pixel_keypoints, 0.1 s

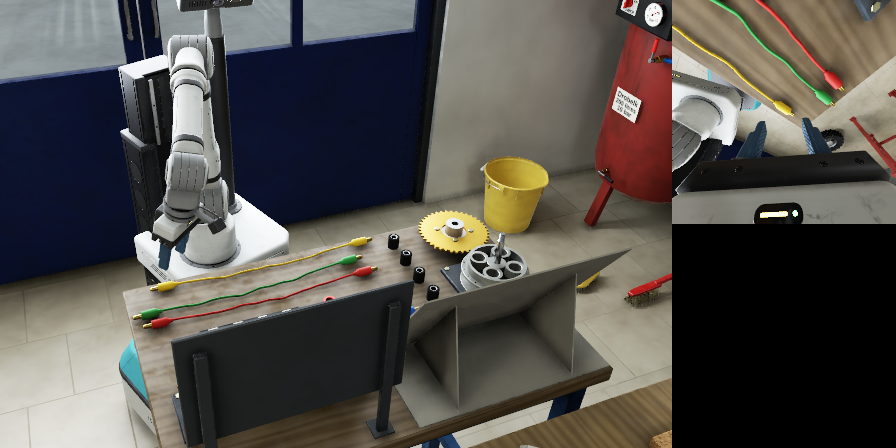R -339 65 1469, -27 72 64, -39 53 -76, 51. Base. Camera 1030, 3 -81 -59

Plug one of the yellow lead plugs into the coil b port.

R351487509343537502332559511 B500500500
